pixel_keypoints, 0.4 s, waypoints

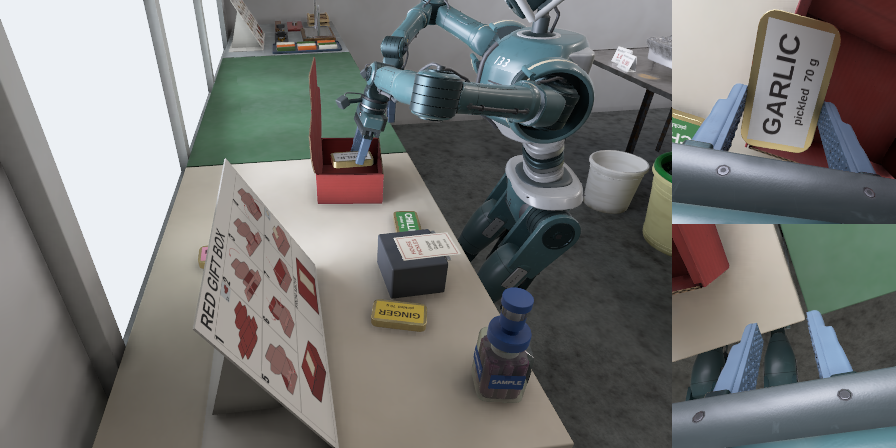R 174 -344 1500, 2 84 55, 1 -55 84, 40. L 58 -185 1249, -25 83 50, -14 -54 83, 62. Base. Camera 678, -2 -84 -55

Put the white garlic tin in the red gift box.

R555281500554342500552333500 L526318577514370570515384583 B500500500
